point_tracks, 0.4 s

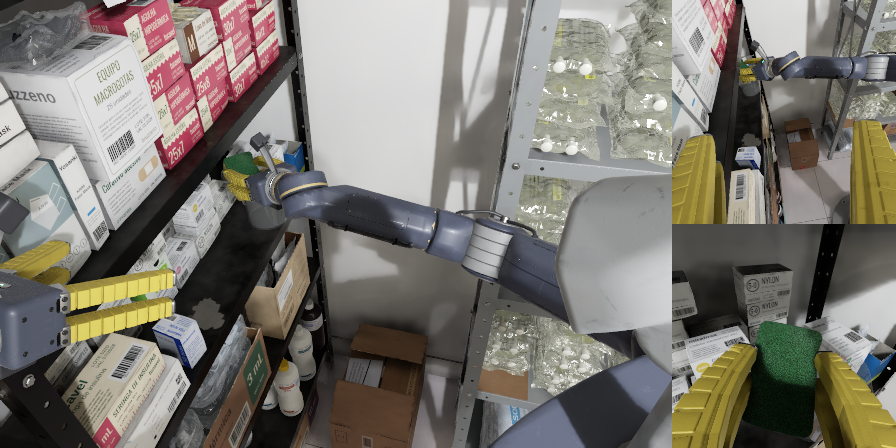R -195 -109 1091, -59 -24 77, 78 -42 47, 52. L -230 52 537, 35 -18 92, 93 19 -32, 110. Camera 805, -6 -76 -65
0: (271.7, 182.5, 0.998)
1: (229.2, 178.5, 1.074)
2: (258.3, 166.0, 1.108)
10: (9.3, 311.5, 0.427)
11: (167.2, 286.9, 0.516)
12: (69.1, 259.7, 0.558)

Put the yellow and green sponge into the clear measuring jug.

0: (280.1, 170.0, 1.050)
1: (238.7, 151.8, 1.113)
2: (266.5, 140.9, 1.142)
10: (9.4, 311.3, 0.427)
11: (167.3, 286.8, 0.516)
12: (69.2, 259.6, 0.558)
